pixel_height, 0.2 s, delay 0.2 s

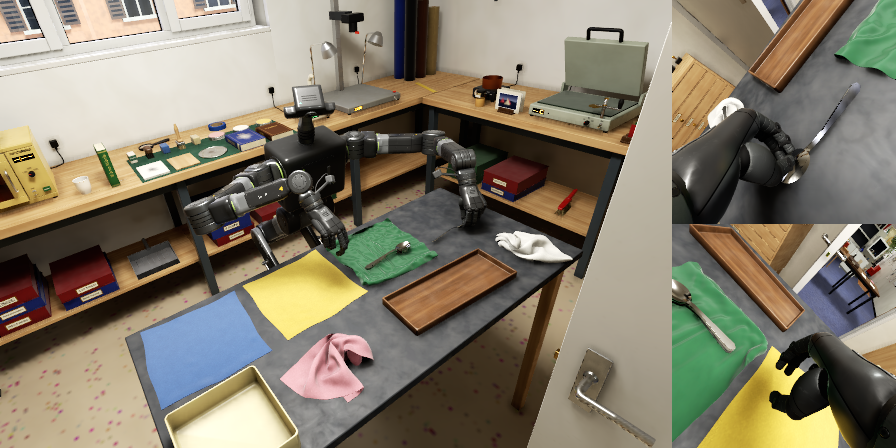R -58 712 974, 0 100 0, 72 0 -70, 30, tips 15 24 124, 24 69 125, 6 69 125, -10 40 66, -21 39 59. L 398 797 1187, -2 100 4, -20 -5 98, 0, tips 17 -40 123, 23 -55 124, 6 -49 124, -10 -43 56, -22 -42 51. Base. Camera 823, -4 54 84, 100 8 0

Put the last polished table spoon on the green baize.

R334247111t500500500i500500500m500499500r500501500l500500500 L465219039504500504500t500489496i499505498m499507496r500500500l500500500
